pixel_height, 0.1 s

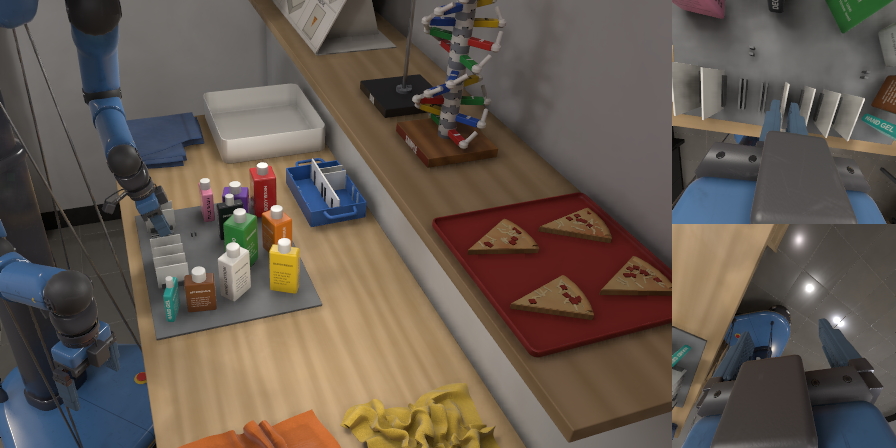R -411 981 815, 0 100 0, -44 0 -90, 94. L -401 1034 1362, 28 95 10, 33 0 -94, 14. Base. Camera 1133, 2 59 81, 100 -4 0

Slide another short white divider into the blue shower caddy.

R091382152 L163229097500500500500 B500500500
